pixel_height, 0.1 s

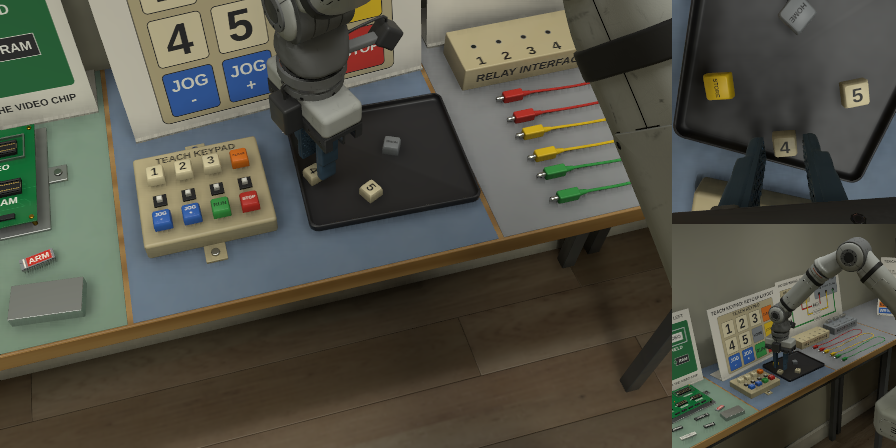R -33 649 548, 0 100 0, 57 0 -82, 29. Camera 685, -1 82 57, 100 2 0

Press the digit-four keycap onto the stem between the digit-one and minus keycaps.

R316162025
